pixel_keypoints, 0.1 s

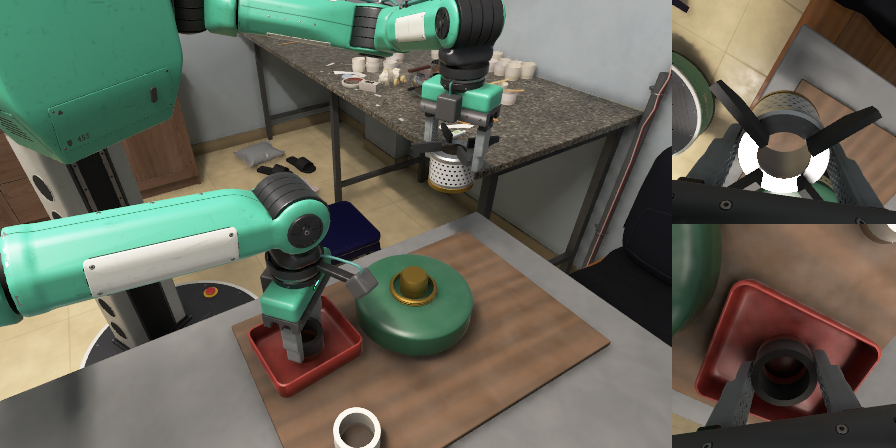R -42 155 594, 4 80 60, -35 57 -74, 52. L 195 -113 711, 6 80 60, 75 36 -55, 74. Base. Camera 518, -4 -80 -60

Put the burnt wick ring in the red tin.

R460571500480631509455704489 L624289499638407505594387494 B500500500
